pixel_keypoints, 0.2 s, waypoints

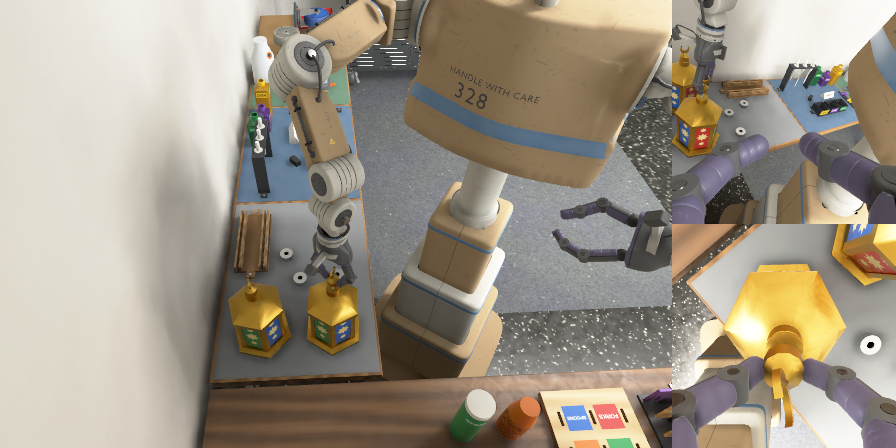R -7 121 984, 0 64 77, -82 -44 37, 20, tips 0 -19 145, 0 17 146. L 381 2 728, -73 -22 65, 45 -87 21, 20, tips 0 18 146, 0 -18 146. Base. Camera 1074, 0 -64 -77

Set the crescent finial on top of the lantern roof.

R495530500501581505491576495t500520491i500469485 L813527500732483501723518499t500501500i500499500 B500500500
